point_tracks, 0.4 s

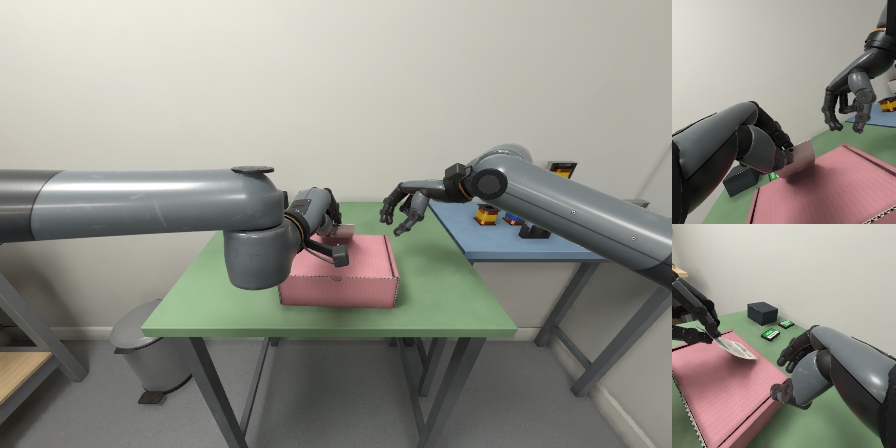R 125 -1 541, -47 79 39, -37 -58 72, 28, tips 17 25 123, 26 69 125, 6 69 124, -13 41 67. L -5 -1 491, 32 34 88, -6 94 -33, 0, tips 16 -39 123, 24 -52 125, 6 -51 124, -14 -43 56. Base. Head 0 30. Camera 412, 0 -87 -50
0: (426.2, 174.9, 0.494)
1: (398.3, 229.2, 0.524)
2: (386.5, 216.4, 0.558)
3: (0.017, 0.025, 0.123)
4: (0.026, 0.069, 0.125)
5: (0.006, 0.069, 0.124)
6: (-0.013, 0.041, 0.067)
10: (306.7, 196.5, 0.385)
11: (332.1, 227.4, 0.488)
12: (332.7, 217.9, 0.495)
13: (0.016, -0.039, 0.123)
14: (0.024, -0.052, 0.125)
15: (0.006, -0.051, 0.124)
16: (-0.014, -0.043, 0.056)
base: (0.000, 0.000, 0.000)
head: (0.007, 0.520)

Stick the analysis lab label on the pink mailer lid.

0: (412.6, 178.0, 0.496)
1: (385.6, 231.9, 0.526)
2: (374.5, 218.9, 0.561)
3: (0.017, 0.024, 0.123)
4: (0.025, 0.069, 0.125)
10: (307.1, 209.1, 0.388)
11: (331.8, 241.9, 0.486)
12: (332.6, 232.5, 0.494)
13: (0.018, -0.050, 0.119)
14: (0.024, -0.047, 0.122)
15: (0.006, -0.046, 0.122)
16: (-0.013, -0.043, 0.056)
